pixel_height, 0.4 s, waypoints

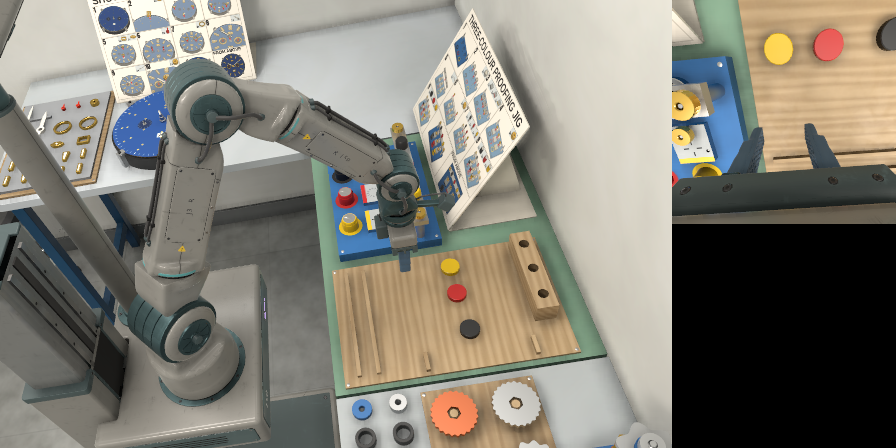R -6 965 735, 0 100 0, 10 0 -100, 47. Base. Camera 1037, -11 75 65, 99 14 0

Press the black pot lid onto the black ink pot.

R461308054500500500500 B500500500
